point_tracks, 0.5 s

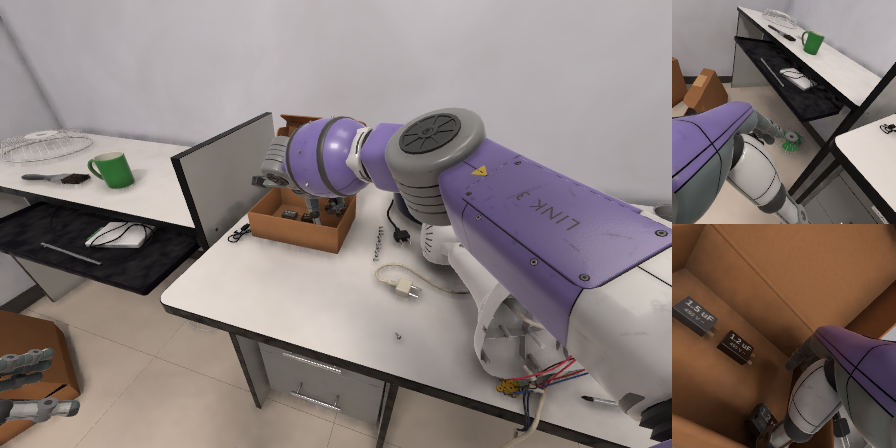R -15 -4 675, 24 84 49, 41 -55 73, 55, tips 15 -1 124, 15 95 125, 6 43 75, -10 40 67. L -355 197 349, 50 20 84, 81 23 -54, 96, tips 15 12 123, 21 -106 124, 4 -106 125, -13 -107 122. Camera 418, 0 -82 -58
0: (315.2, 175.6, 0.616)
1: (322.1, 230.1, 0.648)
2: (335.2, 213.3, 0.703)
3: (0.015, -0.001, 0.124)
4: (0.015, 0.095, 0.125)
5: (0.006, 0.043, 0.075)
6: (-0.010, 0.040, 0.067)
10: (-132.0, 417.1, 0.248)
11: (64.8, 407.7, 0.318)
12: (39.8, 357.9, 0.380)
13: (0.015, 0.012, 0.123)
14: (0.021, -0.106, 0.124)
15: (0.004, -0.106, 0.125)
16: (-0.013, -0.107, 0.122)

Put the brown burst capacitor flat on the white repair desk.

0: (315.5, 181.3, 0.624)
1: (322.3, 234.9, 0.656)
2: (335.3, 217.9, 0.711)
10: (-131.8, 417.1, 0.248)
11: (64.9, 407.7, 0.318)
12: (39.9, 357.9, 0.380)
